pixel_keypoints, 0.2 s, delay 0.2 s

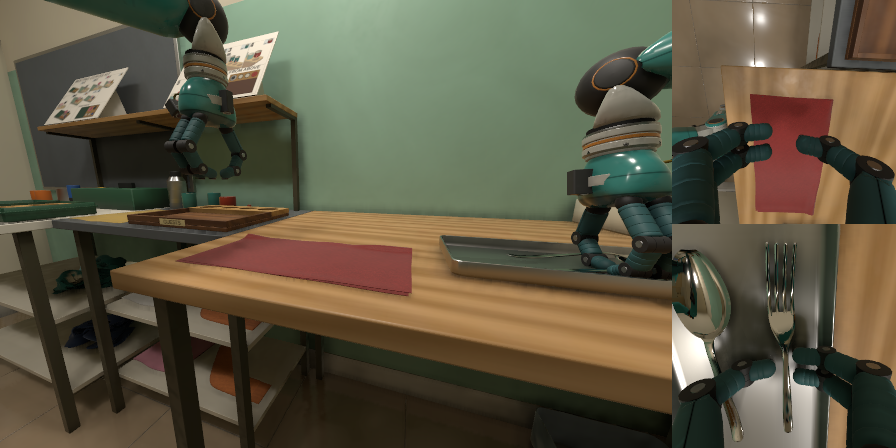R 342 64 272, 0 100 0, -31 0 -95, 16, tips 0 -17 129, 12 16 130, -12 16 130. L -202 -75 378, 0 98 19, 32 -18 93, 22, tips 0 20 129, 12 -19 131, -12 -19 131. Base. Camera 119, 0 -98 -18

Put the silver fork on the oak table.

R779427498769571491792580506t500502500i500498500m500498500 L373318500391432506369432493t500501500i500500500m500500500 B500500500
